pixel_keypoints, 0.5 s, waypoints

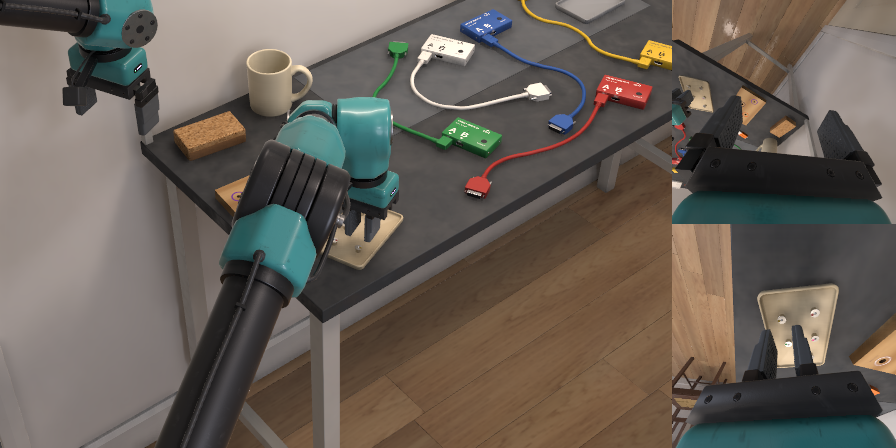R 41 3 1723, 0 74 67, -89 -30 33, 22. L -306 -157 1561, 0 74 67, -89 -30 33, 94. Camera 1207, 0 -74 -67

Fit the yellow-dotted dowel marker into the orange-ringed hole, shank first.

R526430508537525508512513508
